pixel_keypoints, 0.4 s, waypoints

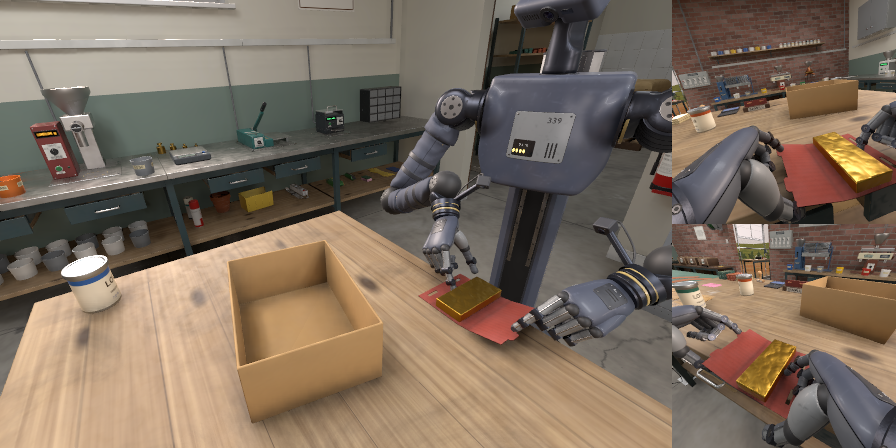R 275 115 682, 42 91 -3, -74 32 -59, 51, tips 15 2 124, 16 93 126, 6 43 74, -10 41 66, -22 39 59. L 335 169 543, -53 61 60, 78 6 63, 52, tips 13 0 124, 15 -92 126, 6 -44 74, -10 -41 66, -22 -39 60. Base. Camera 435, -5 -89 -45

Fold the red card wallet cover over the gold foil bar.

R602506501633569505616593500t500500500i499500500m500500499r500500499l500500500 L751564460687618463670625465t502499500i500500500m500500500r500500500l500500500 B500500500
